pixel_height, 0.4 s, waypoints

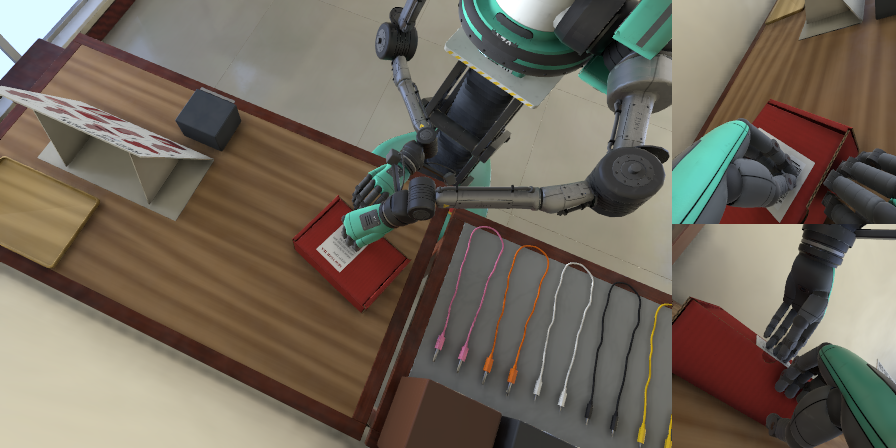R 109 925 359, -50 71 -49, -50 -70 -50, 26, tips 15 27 124, 21 67 125, 4 68 126, -13 67 122, -28 69 109. L 76 879 303, 1 99 11, 96 -4 26, 0, tips 16 -45 124, 21 -54 125, 4 -48 124, -13 -51 121, -27 -53 109. Base. Camera 975, 3 94 34, 100 -3 0

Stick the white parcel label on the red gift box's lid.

R363187088507493494543t500477500i500522500m500525498r500521500l501519500 L380231141496494504564t499543500i500466500m500462502r500461500l499465500 B500500500
